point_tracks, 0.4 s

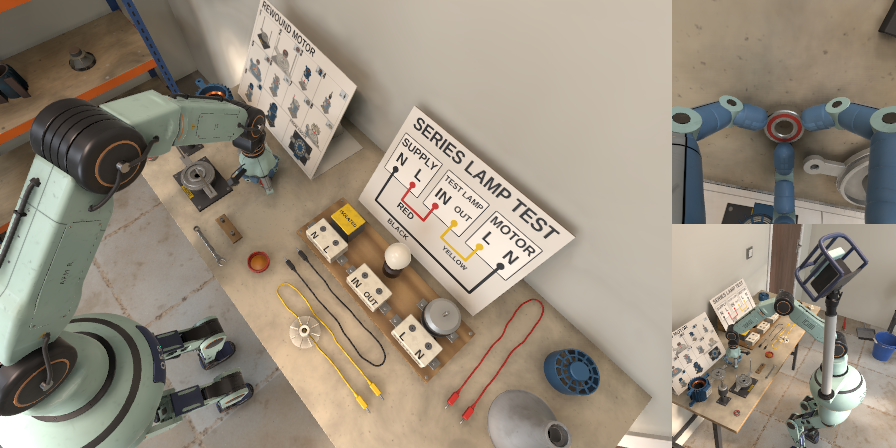R -203 -119 1004, 1 44 90, -42 -82 40, 31, tips 0 -23 133, 20 12 132, -21 12 132. Base. Camera 865, 0 -43 -90
0: (255.2, 155.6, 0.896)
1: (267.1, 188.1, 0.994)
2: (261.0, 174.3, 1.014)
3: (0.000, -0.023, 0.133)
4: (0.020, 0.012, 0.132)
5: (-0.021, 0.012, 0.132)
base: (0.000, 0.000, 0.000)

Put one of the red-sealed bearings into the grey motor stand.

0: (255.1, 155.6, 0.896)
1: (266.0, 185.7, 0.997)
2: (262.0, 176.7, 1.010)
3: (0.000, -0.018, 0.129)
4: (0.011, 0.006, 0.127)
5: (-0.011, 0.006, 0.127)
